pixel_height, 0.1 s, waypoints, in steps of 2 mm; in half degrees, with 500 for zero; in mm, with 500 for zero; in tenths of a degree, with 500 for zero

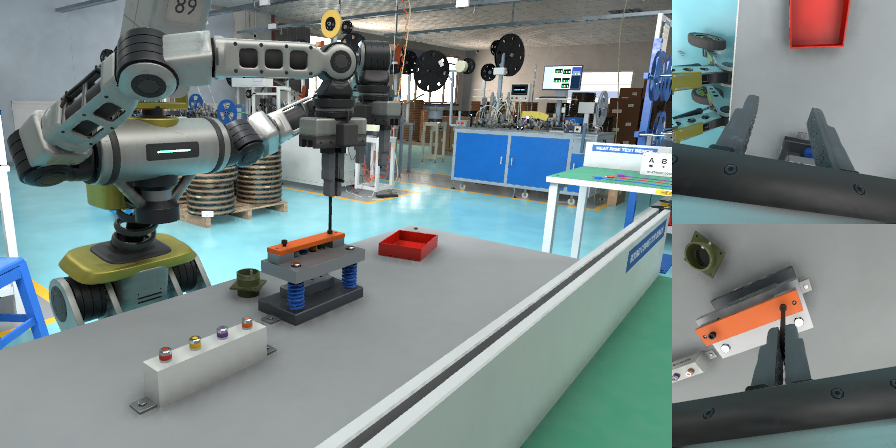R -3 150 869, 0 100 0, 76 0 65, 5. L 78 121 1092, 0 100 0, 76 0 -65, 50. Base. Camera 1143, 1 24 97, 100 -2 0

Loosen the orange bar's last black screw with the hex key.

R331190495500499500495 L370158511500500501500 B500500500
